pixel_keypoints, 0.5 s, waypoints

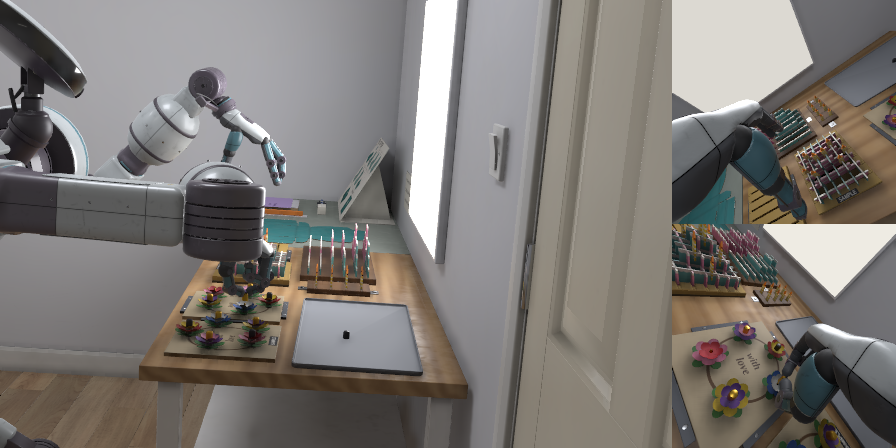R -186 151 1815, -7 98 18, 84 -4 54, 0, tips 24 44 134, 27 71 135, 9 55 79. L -218 -118 2190, -7 98 18, -100 -7 1, 119, tips 21 14 152, 30 -130 154, 6 -130 154. Camera 538, 7 -98 -18

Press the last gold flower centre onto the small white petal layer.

R413524500406609500415608500t501505497i501496498m500500500 L415357500
